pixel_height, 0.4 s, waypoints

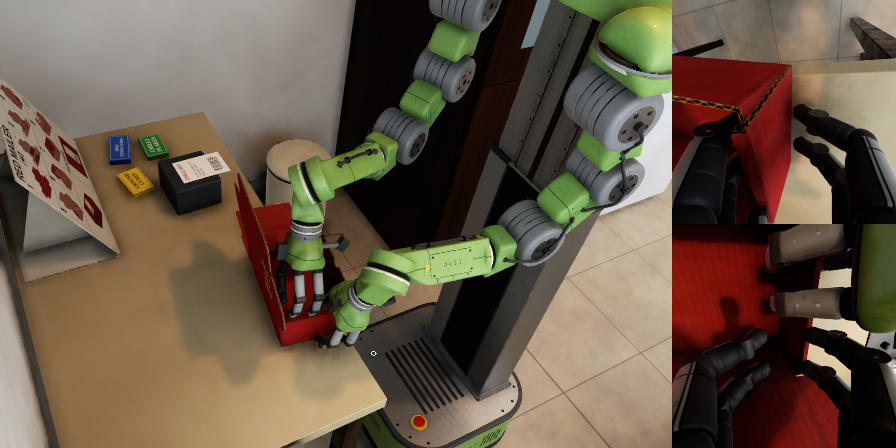R 30 974 764, -3 94 -34, 38 -30 -87, 34, tips 18 -23 146, 18 27 146, -18 23 146, -18 -22 146. L 91 1034 753, -34 92 18, 29 28 -92, 16, tips 18 16 146, 18 -17 148, -18 -17 148, -18 18 147. Base. Camera 1062, 8 70 71, 99 -11 0

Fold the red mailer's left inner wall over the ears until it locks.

R296303087500500500482i500491501m500500500r500500500 L324328027500500500498t500500500i500502499m500502498r500498499 B500500500
